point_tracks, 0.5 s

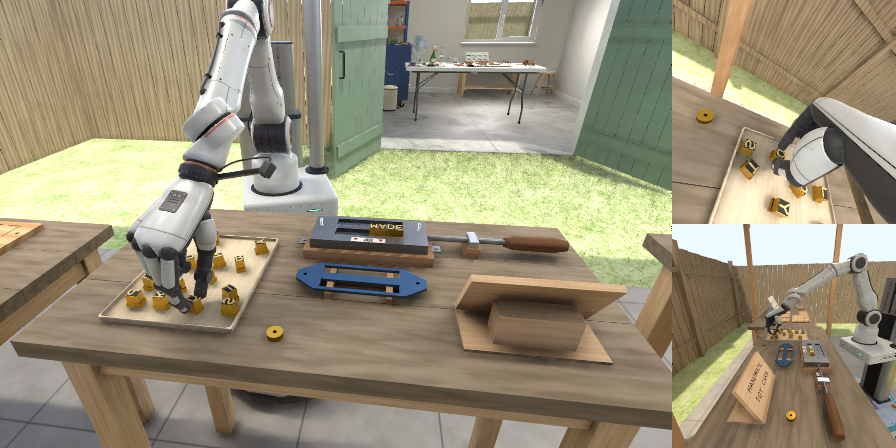R -246 123 638, -2 91 42, -38 38 -84, 7, tips 21 45 176, 23 85 178, 9 63 89, -15 60 80, -31 60 72. Base. Camera 1294, -1 -88 -47
0: (179.0, 231.9, 0.587)
1: (195.6, 291.1, 0.649)
2: (184.2, 299.9, 0.626)
3: (0.021, 0.045, 0.176)
4: (0.023, 0.085, 0.178)
5: (0.009, 0.063, 0.089)
6: (-0.015, 0.060, 0.080)
7: (-0.031, 0.060, 0.072)
base: (0.000, 0.000, 0.000)

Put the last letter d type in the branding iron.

0: (176.5, 220.3, 0.578)
1: (195.1, 279.9, 0.645)
2: (180.6, 291.7, 0.613)
3: (0.021, 0.038, 0.176)
4: (0.022, 0.095, 0.178)
5: (0.009, 0.062, 0.099)
6: (-0.014, 0.057, 0.092)
7: (-0.030, 0.056, 0.082)
